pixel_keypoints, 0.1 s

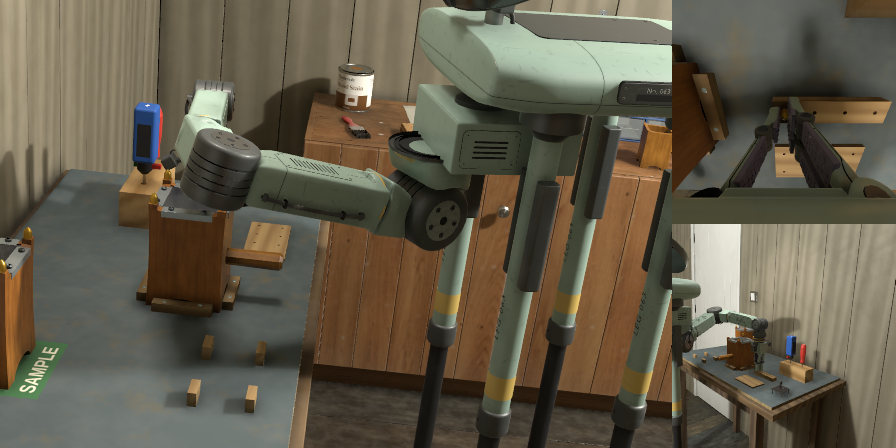R -235 12 1850, -10 91 39, 4 -39 92, 9. Base. Camera 816, 10 -91 -39

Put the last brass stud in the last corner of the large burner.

R374411499370507501372501497 B500500500
